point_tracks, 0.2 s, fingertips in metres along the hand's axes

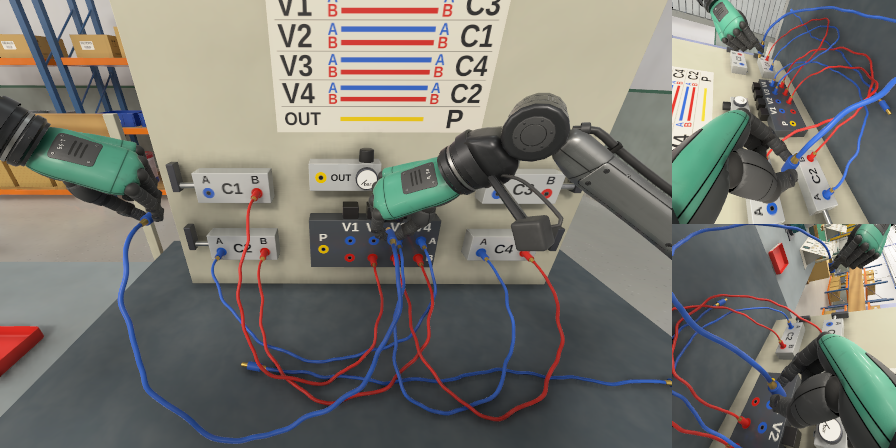R 84 15 430, 1 49 87, -100 0 2, 2, tips 14 34 124, 16 58 126, 7 45 62, -10 44 56, -22 42 51. L -276 -14 413, -1 48 88, -100 1 -2, 2, tips 14 -36 124, 17 -60 126, 7 -45 62, -10 -43 55, -22 -42 50. Base. Head 0 22. Camera 504, 0 -89 -46
0: (407.0, 185.6, 0.325)
1: (397.8, 233.2, 0.430)
2: (383.2, 233.2, 0.430)
3 thumb: (0.014, 0.034, 0.124)
4 index: (0.016, 0.058, 0.126)
5 middle: (0.007, 0.045, 0.062)
6 ring: (-0.010, 0.044, 0.056)
7 little: (-0.022, 0.042, 0.051)
10: (82.3, 157.1, 0.308)
11: (138.2, 213.3, 0.413)
12: (153.2, 213.1, 0.413)
13 thumb: (0.014, -0.036, 0.124)
14 index: (0.017, -0.060, 0.126)
15 middle: (0.007, -0.045, 0.062)
16 ring: (-0.010, -0.043, 0.055)
17 little: (-0.022, -0.042, 0.050)
base: (0.000, 0.000, 0.000)
head: (0.002, 0.384)

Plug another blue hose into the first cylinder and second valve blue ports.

0: (409.4, 185.6, 0.321)
1: (398.7, 233.4, 0.426)
2: (385.4, 233.4, 0.426)
3 thumb: (0.016, 0.053, 0.118)
4 index: (0.019, 0.038, 0.118)
7 little: (-0.022, 0.042, 0.050)
10: (80.7, 156.3, 0.304)
11: (138.0, 213.0, 0.409)
12: (152.1, 212.9, 0.410)
13 thumb: (0.017, -0.053, 0.118)
14 index: (0.019, -0.042, 0.119)
16 ring: (-0.010, -0.043, 0.056)
17 little: (-0.021, -0.041, 0.051)
base: (0.007, 0.005, 0.000)
